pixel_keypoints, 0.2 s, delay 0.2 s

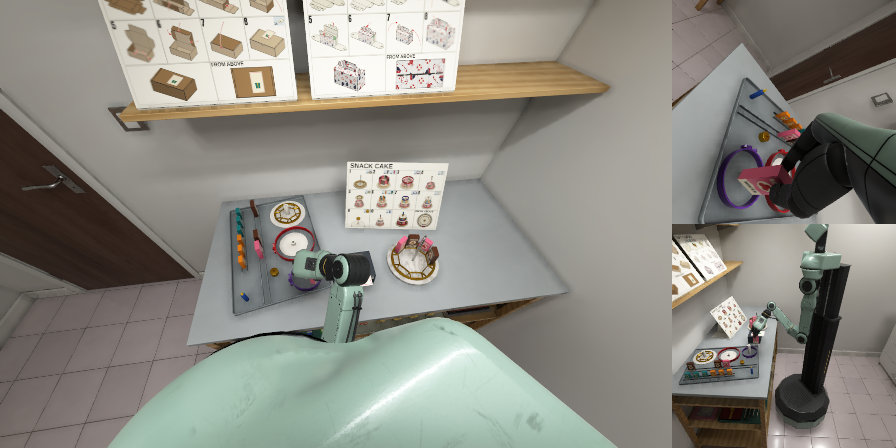R -77 152 744, 6 21 98, -98 -15 9, 4, tips 19 39 149, 21 72 150, 8 53 77, -14 51 68. Base. Head -43 52. Camera 1641, 0 -62 -79

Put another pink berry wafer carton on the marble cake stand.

R500561506508564502504563504t501509497i502491497m500500500r500500500 B500500500
